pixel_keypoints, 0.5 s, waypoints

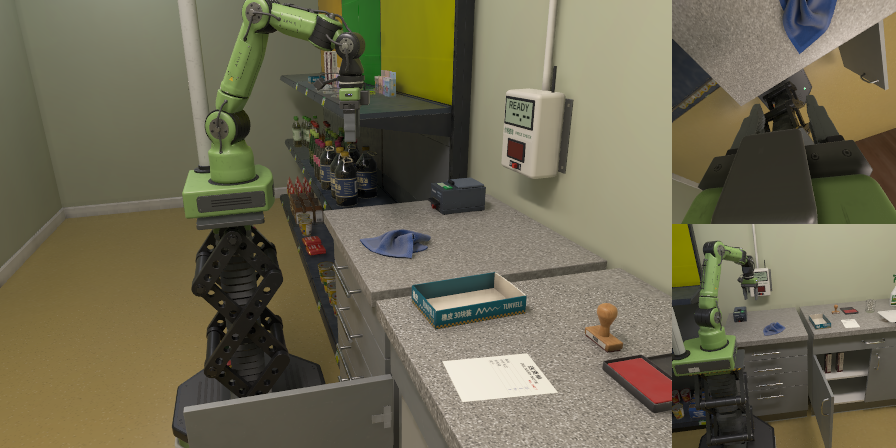R 44 -236 1361, 3 94 33, -17 34 -93, 61. Camera 1383, -4 -94 -33

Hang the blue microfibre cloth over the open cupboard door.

R529360489534424485527435492
